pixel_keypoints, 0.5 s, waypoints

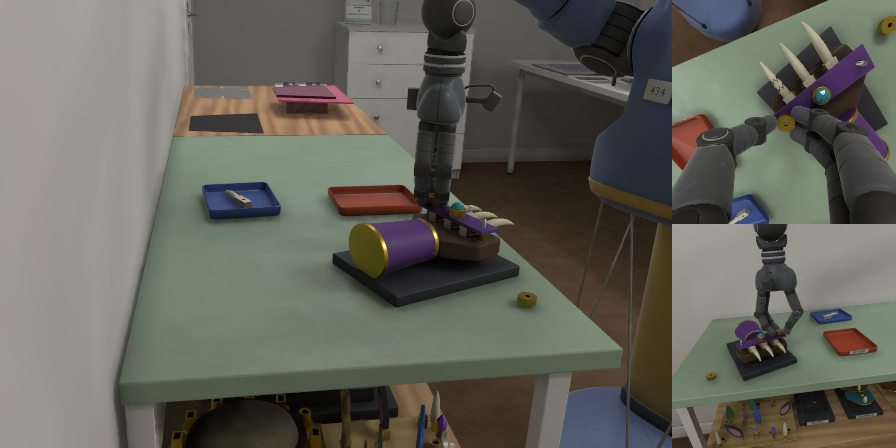R 151 -53 1043, -3 94 35, -22 34 -92, 17, tips 0 -21 177, 15 19 178, -15 19 178. Camera 1225, 3 -94 -34

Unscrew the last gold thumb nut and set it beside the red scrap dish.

R602332501592444493598449509t500512495i500490496m500491497
